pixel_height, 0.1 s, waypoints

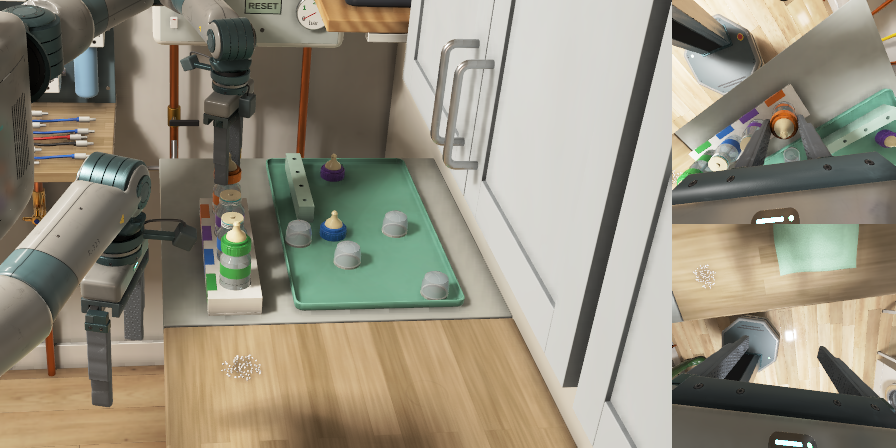R -213 869 1095, 0 100 0, -12 0 -99, 128. L -130 932 1757, 0 100 0, 29 0 96, 48. Base. Camera 1052, 4 51 86, 100 -8 0

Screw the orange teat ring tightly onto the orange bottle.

R118361183 L227171118499578499490 B500500500
